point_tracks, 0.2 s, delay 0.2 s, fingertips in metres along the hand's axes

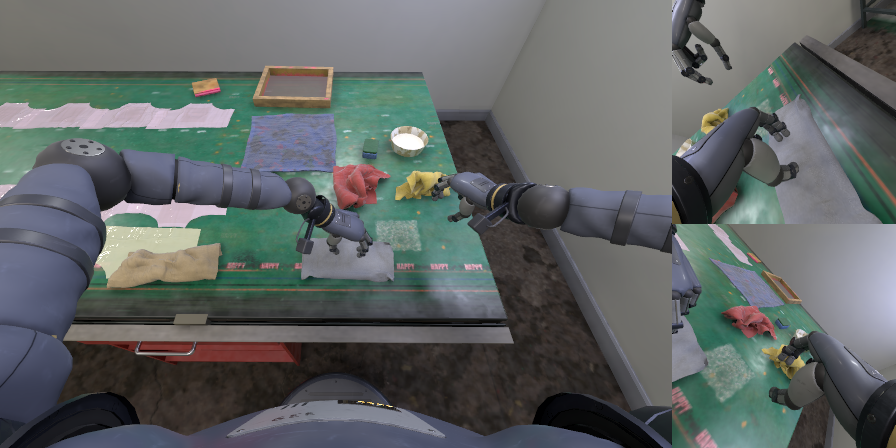R 259 -42 648, -10 36 93, -41 -86 29, 44, tips 15 17 125, 23 76 126, 7 76 125, -10 40 66, -21 39 60. L 30 68 691, 1 57 82, -100 0 1, 43, tips 15 -18 124, 24 -76 125, 6 -76 126, -10 -40 66, -21 -39 59. Base. Head 0 55. Camera 1500, 0 -57 -82
0: (473.4, 179.5, 0.537)
1: (451.6, 217.0, 0.639)
2: (437.4, 194.1, 0.658)
3 thumb: (0.015, 0.017, 0.125)
4 index: (0.023, 0.076, 0.126)
5 middle: (0.007, 0.076, 0.125)
6 ring: (-0.010, 0.040, 0.066)
7 little: (-0.021, 0.039, 0.060)
10: (348.3, 222.6, 0.593)
11: (334.6, 249.9, 0.692)
12: (359.4, 249.9, 0.691)
13 thumb: (0.015, -0.018, 0.124)
14 index: (0.024, -0.076, 0.125)
15 middle: (0.006, -0.076, 0.126)
16 ring: (-0.010, -0.040, 0.066)
17 little: (-0.021, -0.039, 0.059)
base: (0.000, 0.000, 0.000)
head: (0.001, 0.960)

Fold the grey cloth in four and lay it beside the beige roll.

0: (473.5, 179.5, 0.537)
1: (451.7, 217.2, 0.639)
2: (437.4, 194.0, 0.658)
3 thumb: (0.015, 0.016, 0.125)
5 middle: (0.006, 0.076, 0.125)
10: (347.8, 226.2, 0.606)
11: (334.3, 252.3, 0.705)
12: (358.7, 252.8, 0.703)
